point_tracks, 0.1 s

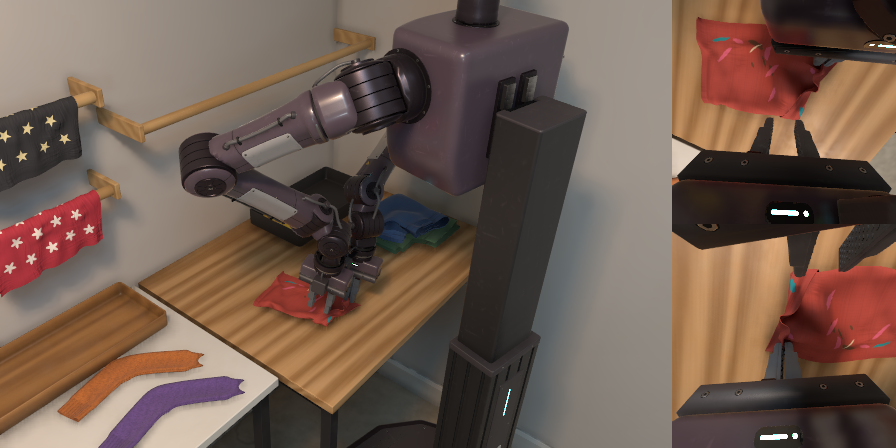R 35 177 1553, -17 86 48, -92 -31 24, 3. L -38 187 1470, -16 75 64, 91 36 -20, 30. Base. Camera 1822, 3 -84 -54
0: (358.3, 254.3, 1.495)
1: (353.6, 296.6, 1.551)
2: (345.1, 293.5, 1.556)
10: (326.8, 266.9, 1.393)
11: (328.5, 307.6, 1.465)
12: (309.2, 299.2, 1.474)
base: (0.000, 0.000, 0.000)

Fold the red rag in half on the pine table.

0: (358.3, 254.2, 1.495)
1: (354.1, 296.8, 1.550)
2: (344.6, 293.3, 1.557)
10: (326.8, 266.8, 1.393)
11: (328.5, 307.6, 1.465)
12: (309.1, 299.2, 1.475)
